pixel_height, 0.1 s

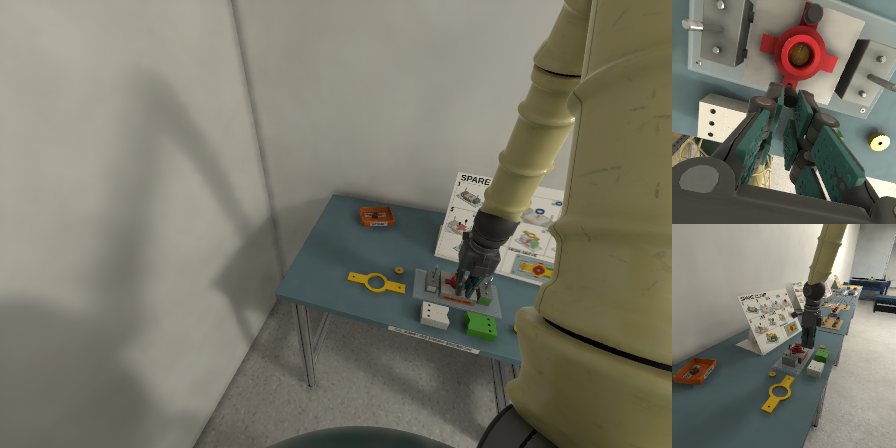R 356 605 470, -1 100 0, 95 0 -30, 12. Base. Camera 698, 0 63 78, 100 0 0

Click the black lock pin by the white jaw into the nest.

R462286090500500500490 B500500500
